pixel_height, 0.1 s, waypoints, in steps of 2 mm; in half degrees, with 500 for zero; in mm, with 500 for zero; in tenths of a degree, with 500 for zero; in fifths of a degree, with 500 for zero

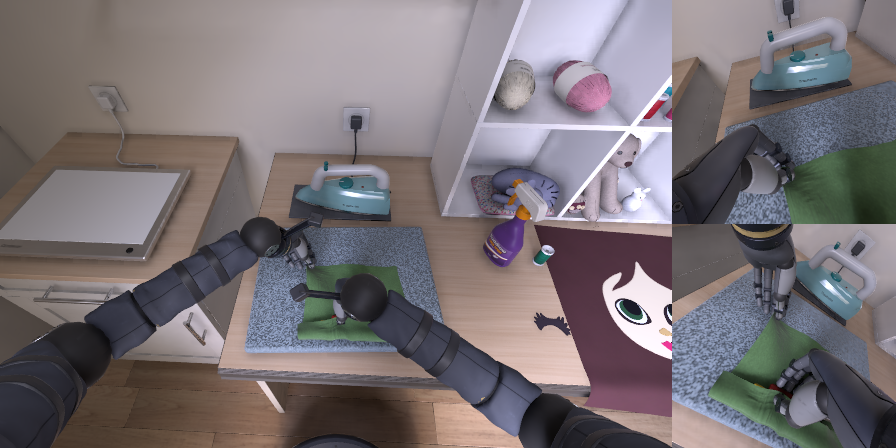R 9 663 291, -11 97 -22, 3 22 97, 11, tips 16 38 122, 21 64 125, 4 65 125, -13 65 122, -27 65 109. L -62 653 426, 38 91 -15, 14 -22 -96, 0, tips 16 -41 125, 22 -52 126, 4 -48 125, -13 -47 122, -28 -49 109. Base. Head 0 50. Camera 1448, 0 77 64, 100 0 0

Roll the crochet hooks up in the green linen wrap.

R339316392499500500490t500506498i500495499m500497499r500498499l500500500 L309261397501499500500t501484494i498510496m501504498r500500500l500500500 B500500500 E500499
